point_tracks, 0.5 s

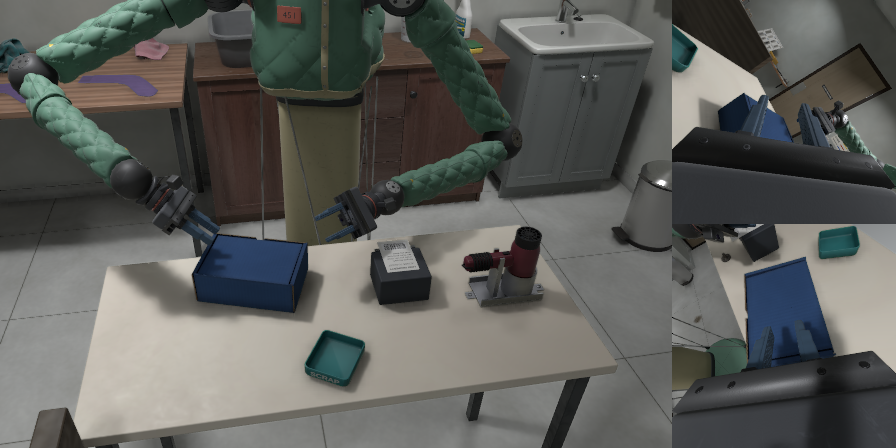R -286 23 1336, 77 58 26, -17 59 -79, 30. L -21 7 1329, -71 35 -61, -45 -89 1, 43. Base. Camera 964, 0 -80 -60
0: (164.9, 202.1, 1.304)
1: (213.3, 226.4, 1.356)
2: (205.9, 239.7, 1.316)
10: (361.5, 208.5, 1.403)
11: (319.3, 213.8, 1.329)
12: (331.8, 238.6, 1.329)
base: (0.000, 0.000, 0.000)

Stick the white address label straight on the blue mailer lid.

0: (164.8, 202.1, 1.305)
1: (213.2, 226.4, 1.356)
2: (205.8, 239.7, 1.316)
10: (364.4, 196.4, 1.450)
11: (338.0, 207.4, 1.350)
12: (347.0, 227.5, 1.365)
